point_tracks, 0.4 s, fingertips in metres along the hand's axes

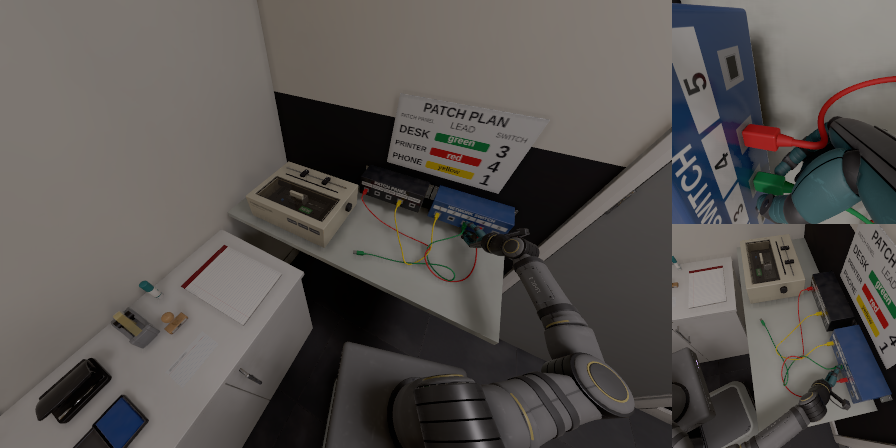R 473 11 819, -22 -71 67, -2 69 72, 11, tips 13 23 104, 13 57 105, 5 36 62. Base. Camera 694, 0 -67 -74
0: (486.6, 252.2, 0.738)
1: (466.4, 223.2, 0.808)
2: (462.7, 228.9, 0.830)
3 thumb: (0.013, 0.023, 0.104)
4 index: (0.013, 0.057, 0.105)
5 middle: (0.005, 0.036, 0.062)
base: (0.000, 0.000, 0.000)

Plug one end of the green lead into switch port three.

0: (491.4, 258.3, 0.723)
1: (470.3, 228.3, 0.793)
2: (466.6, 233.8, 0.814)
3 thumb: (0.012, 0.022, 0.104)
4 index: (0.013, 0.054, 0.105)
base: (0.018, 0.009, 0.000)
